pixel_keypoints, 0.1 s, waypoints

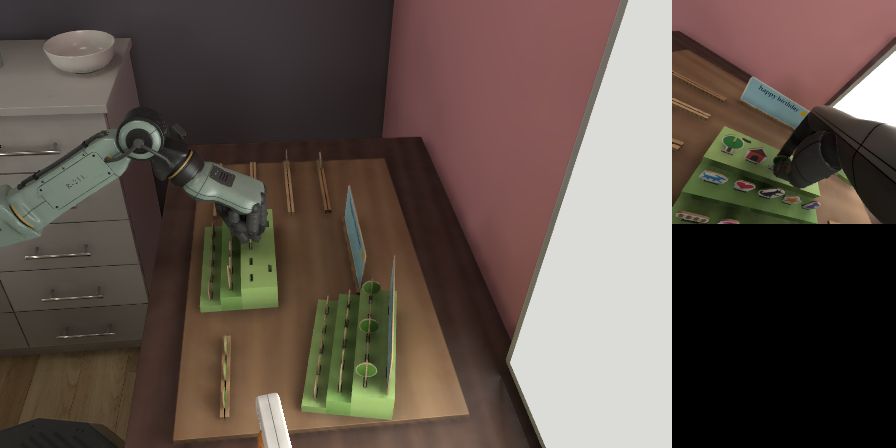R -156 19 1094, 11 76 64, 99 -2 -14, 0, tips 19 46 149, 22 66 151, 8 54 76, -13 51 67. Base. Camera 797, 3 -78 -63

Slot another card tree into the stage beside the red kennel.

R399433499407513500420513499t500494500i499507499m500499504r500498506 B500500500
